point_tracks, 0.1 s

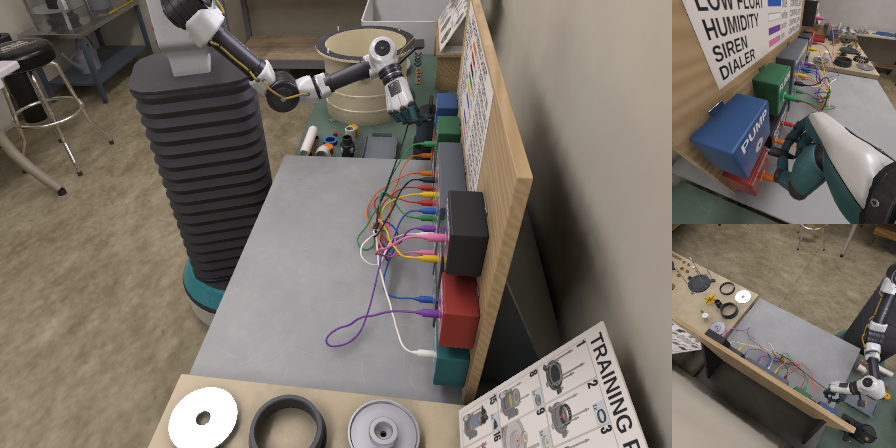R 237 -281 1304, 57 68 46, -15 64 -75, 2, tips 17 34 107, 18 56 109, 7 46 62, -10 44 55, -22 42 50. Base. Camera 1583, -5 -77 -64
0: (397.9, 87.3, 1.249)
1: (419.9, 120.4, 1.313)
2: (419.8, 124.2, 1.296)
3: (0.017, 0.034, 0.107)
4: (0.018, 0.056, 0.109)
5: (0.007, 0.046, 0.062)
6: (-0.010, 0.044, 0.055)
7: (-0.022, 0.042, 0.050)
base: (0.000, 0.000, 0.000)

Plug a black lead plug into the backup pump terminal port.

0: (400.5, 85.0, 1.247)
1: (420.3, 120.2, 1.310)
2: (419.7, 123.6, 1.295)
3: (0.019, 0.042, 0.102)
4: (0.022, 0.043, 0.101)
6: (-0.011, 0.044, 0.055)
